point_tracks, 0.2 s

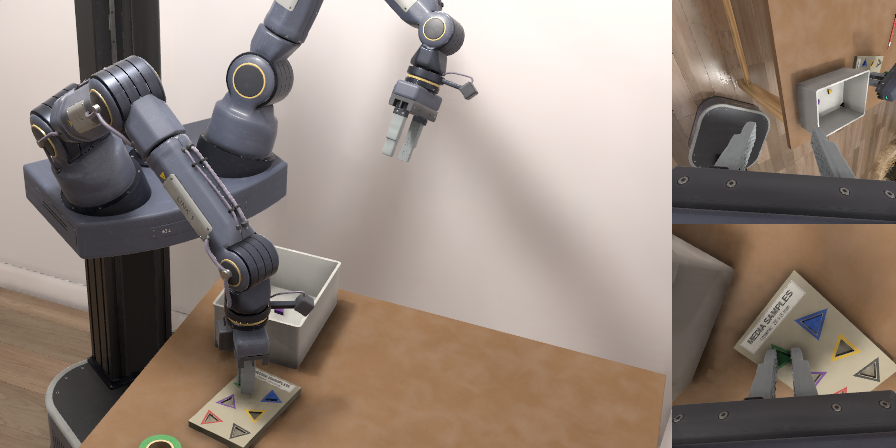R -141 245 1583, -6 85 52, 25 52 -82, 15. L 111 -130 1817, -35 93 9, -46 -8 -88, 60. Camera 1077, 6 -85 -53
0: (246.3, 318.4, 1.520)
1: (243.1, 372.5, 1.597)
2: (247.0, 386.9, 1.568)
10: (420.1, 87.7, 1.806)
11: (387.2, 147.5, 1.782)
12: (405.4, 154.0, 1.852)

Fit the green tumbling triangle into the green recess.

0: (246.2, 319.3, 1.520)
1: (242.2, 370.3, 1.604)
2: (247.8, 390.9, 1.563)
10: (420.2, 87.8, 1.805)
11: (387.3, 147.6, 1.782)
12: (405.5, 154.1, 1.852)
